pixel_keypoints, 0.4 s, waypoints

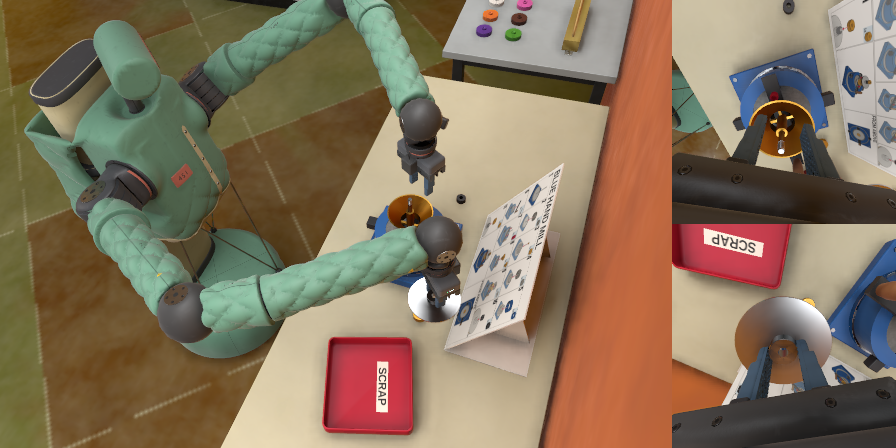R 214 151 1214, 12 59 80, -36 -73 59, 31. L 202 -95 1344, 13 58 80, 60 60 -53, 41. Base. Camera 1288, -12 -59 -80

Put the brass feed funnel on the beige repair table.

R610638486610684494608670480 L572420511582481511565458510 B500500500
